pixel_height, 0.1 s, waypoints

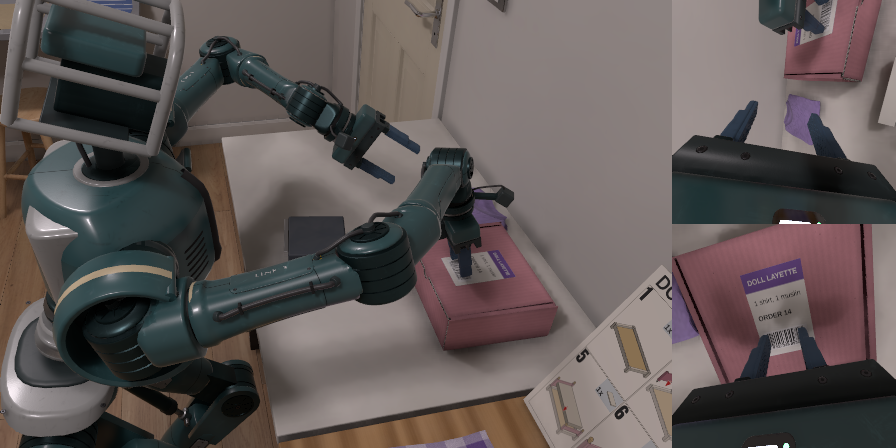R 248 739 853, 24 97 3, 20 -2 -98, 39. L 143 635 1013, 86 50 -8, -50 86 3, 71. Base. Camera 830, 2 61 79, 100 -3 0

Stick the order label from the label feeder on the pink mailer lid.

R458262087501500500500 L400162196500500500500 B500500500
